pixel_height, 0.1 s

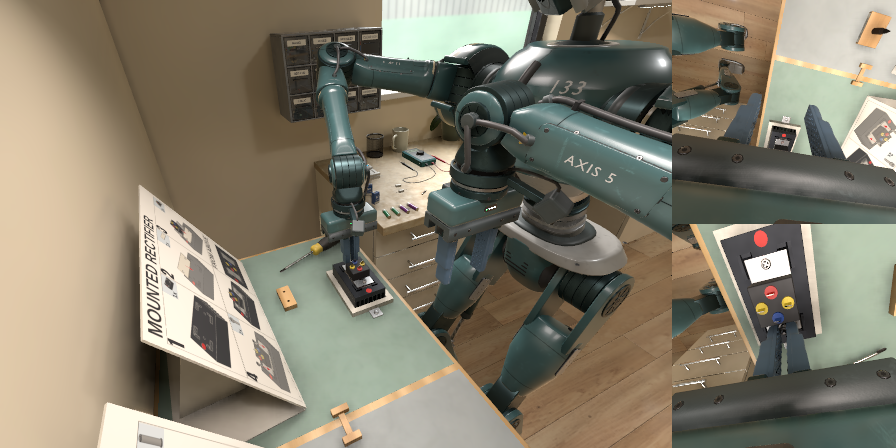R 11 464 586, 1 100 0, -92 1 -39, 8. L 160 304 354, -1 100 -1, -92 -1 -40, 51. Base. Camera 528, -3 54 84, 100 5 0

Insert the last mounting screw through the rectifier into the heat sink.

R349257063500500500498 L461266223 B500500500
